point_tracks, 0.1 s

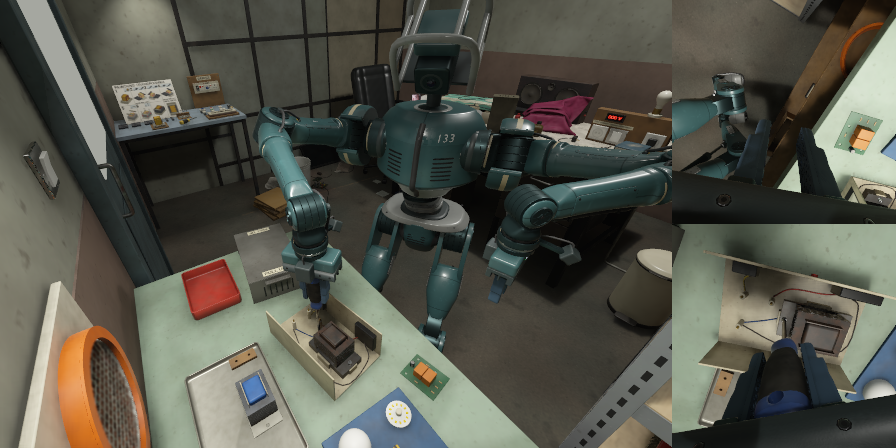R -44 152 668, 4 83 56, 94 16 -31, 32. L 339 141 648, 4 82 57, -68 44 -59, 26. Base. Camera 662, -3 -83 -56
0: (310.0, 250.0, 0.601)
1: (303.8, 290.6, 0.676)
2: (325.9, 296.2, 0.660)
10: (513.6, 245.7, 0.580)
11: (492.8, 296.9, 0.634)
12: (500.8, 284.5, 0.661)
base: (0.000, 0.000, 0.000)

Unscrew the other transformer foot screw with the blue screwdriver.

0: (308.8, 250.6, 0.603)
1: (309.2, 294.6, 0.668)
2: (318.4, 293.1, 0.670)
10: (513.5, 245.8, 0.580)
11: (492.8, 296.9, 0.634)
12: (500.7, 284.5, 0.662)
